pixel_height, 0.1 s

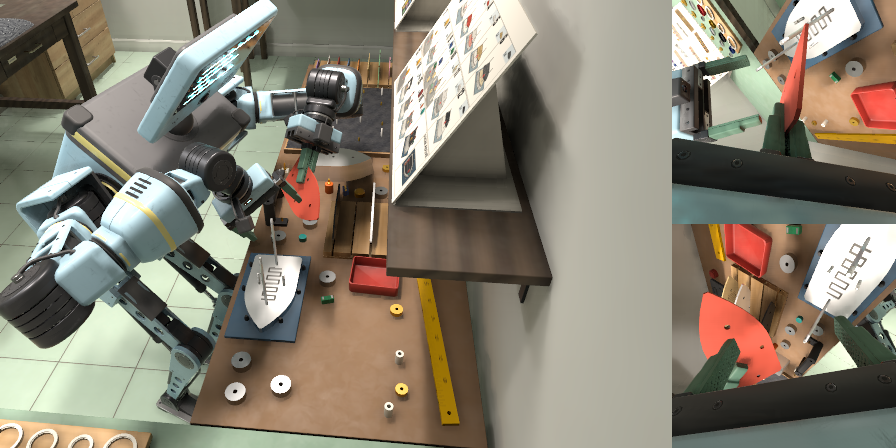R -130 642 784, 40 83 39, -77 54 -34, 108. L -73 622 881, -23 65 -73, 78 57 27, 2. Base. Camera 862, -1 65 76, 100 1 0

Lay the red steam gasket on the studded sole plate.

R272215220500500500500 L292197218500488529498 B500500500
